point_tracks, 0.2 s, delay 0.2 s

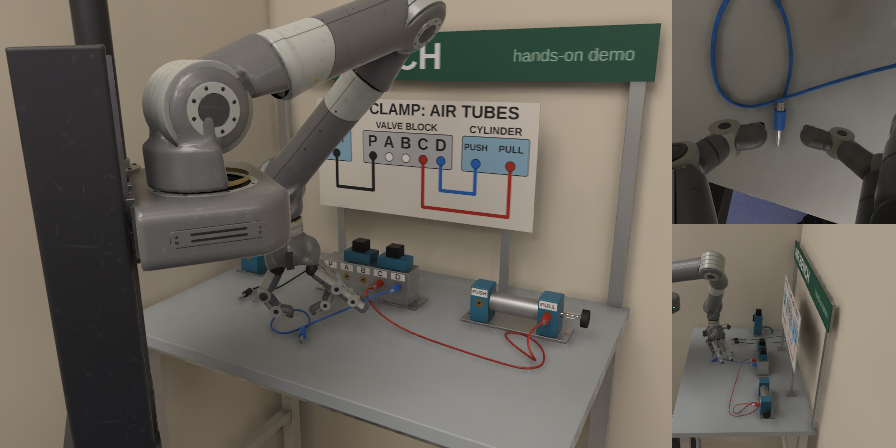R -69 184 1269, 13 95 27, 99 -12 -5, 30, tips 0 -28 157, 30 116 165, 0 26 160, -30 125 157. Base. Camera 577, -3 -96 -28
0: (292.5, 257.9, 1.236)
1: (289.3, 313.9, 1.270)
2: (313.4, 311.1, 1.268)
3: (0.000, -0.028, 0.157)
4: (0.030, 0.116, 0.165)
5: (0.000, 0.026, 0.160)
6: (-0.030, 0.125, 0.157)
base: (0.000, 0.000, 0.000)

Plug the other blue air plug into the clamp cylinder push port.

0: (293.9, 264.9, 1.240)
1: (293.2, 320.3, 1.274)
2: (312.2, 318.2, 1.271)
3: (0.000, -0.023, 0.157)
4: (0.030, 0.125, 0.157)
5: (0.000, 0.021, 0.160)
6: (-0.030, 0.125, 0.156)
